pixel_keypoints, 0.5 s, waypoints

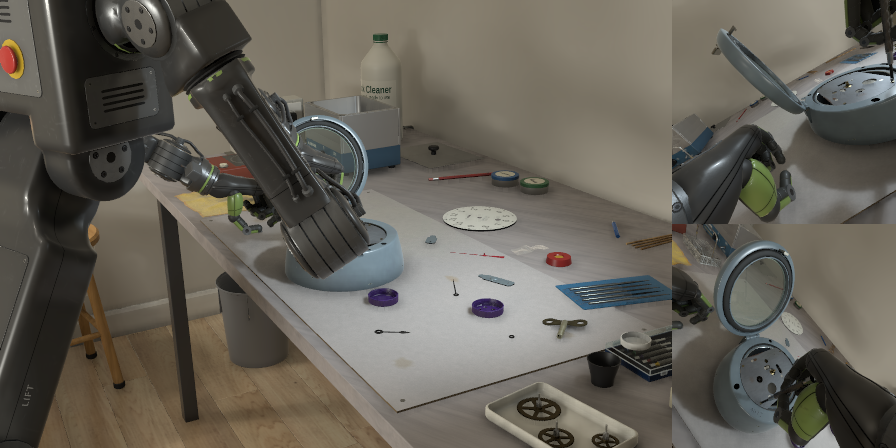R -31 -15 1378, 13 93 34, 71 -33 63, 0, tips 17 36 106, 19 53 108, 6 45 63, -10 43 55, -22 42 50. L -130 13 1583, 39 89 22, -87 44 -23, 3, tips 17 -34 107, 18 -60 107, 6 -43 74, -10 -40 66, -21 -39 59. Base. Camera 554, -4 -94 -33

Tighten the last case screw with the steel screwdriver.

R469382501474490500485484500t502512494i503488492m500500500r500500500l500500500 L404423500424514500437504501t500500500i500500500m500500499r500500500l500500500 B500500500
